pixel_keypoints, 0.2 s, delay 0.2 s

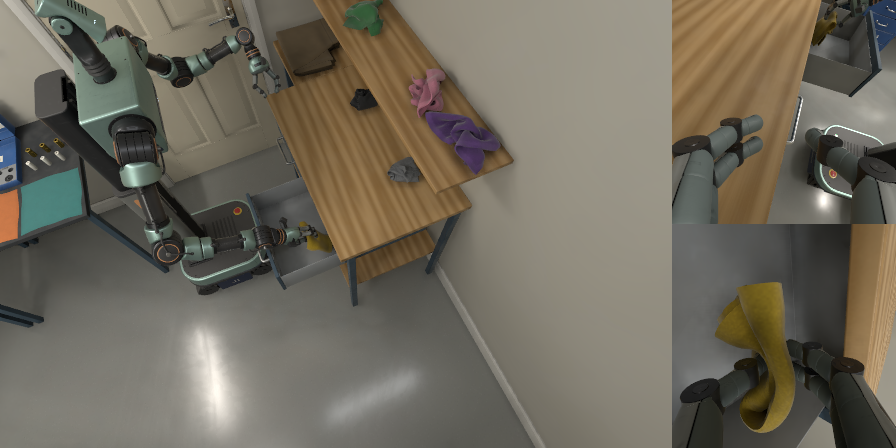R -95 45 1553, 72 -2 69, 57 -55 -61, 12, tips 0 -21 146, 12 8 148, -12 9 147. L -286 -577 1684, 39 87 31, -82 48 -31, 40, tips 0 29 145, 12 -28 146, -12 -28 146. Base. Camera 2148, -6 -44 -90

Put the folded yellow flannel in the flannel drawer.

R448519498471520497473516502t500510497i500491496m500492497 L422261500427307499441297501t500500500i500500500m500500500 B500500500
